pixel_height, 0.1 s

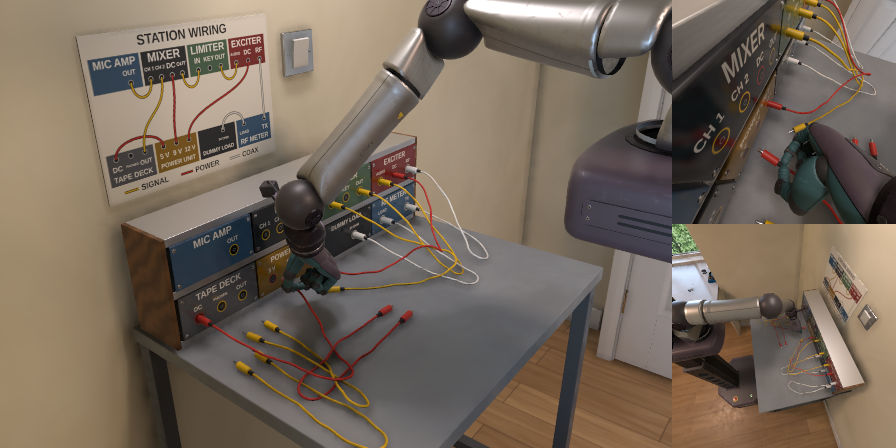R -92 560 954, -45 89 5, 67 30 67, 0, tips 17 38 106, 19 52 108, 7 45 62, -10 43 56, -22 42 51. Base. Camera 594, -1 41 91, 100 3 0

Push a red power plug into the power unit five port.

R292292032500500501500t502510495i502490494m500500500r500501499l501499501
